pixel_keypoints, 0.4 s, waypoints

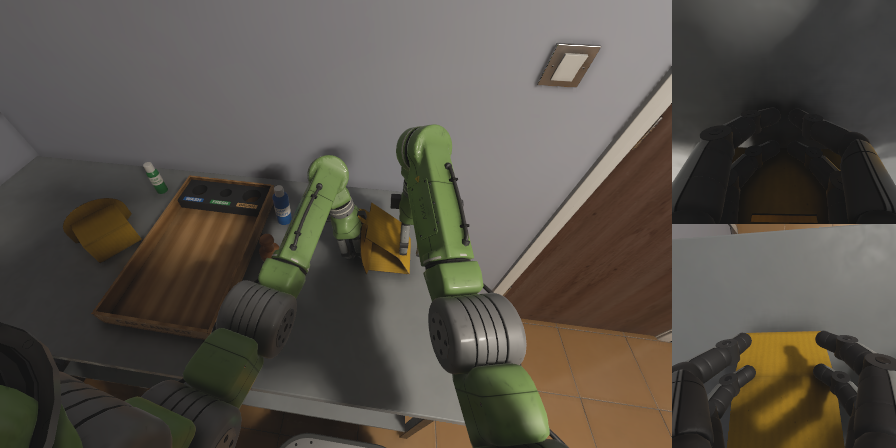R 180 34 731, 10 66 75, -18 75 -64, 60, tips 18 -38 147, 18 38 147, -18 38 147, -18 -38 147. L 61 66 803, 31 66 68, 18 -75 64, 7, tips 18 11 147, 18 -11 147, -18 -11 147, -18 11 146. Base. Camera 677, 0 -65 -76

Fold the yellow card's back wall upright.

R579470509575506505574541512t500500500i500500500m500500500r500500500 L507490502523528503521544497t500500501i500500500r500499501 B500500500
